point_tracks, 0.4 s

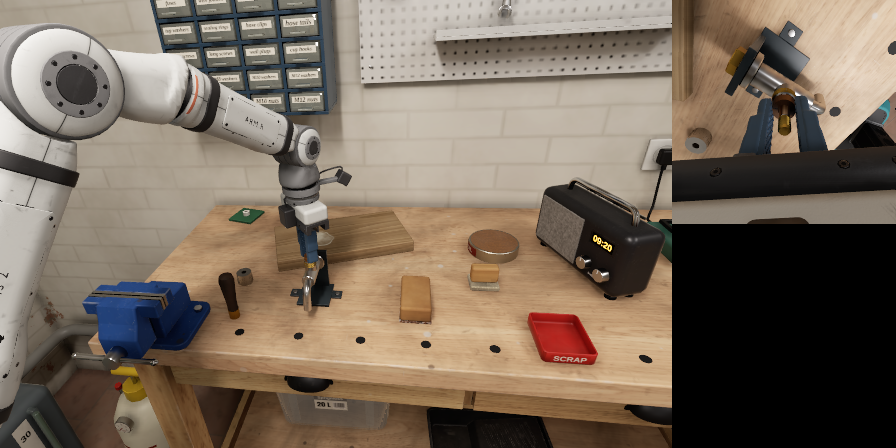R -54 59 795, 7 88 48, 50 38 -78, 20. Camera 550, -6 -88 -48
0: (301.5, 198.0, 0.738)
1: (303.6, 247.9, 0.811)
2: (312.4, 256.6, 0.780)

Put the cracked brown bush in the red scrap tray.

0: (301.4, 176.2, 0.716)
1: (304.7, 230.4, 0.784)
2: (311.5, 236.6, 0.762)
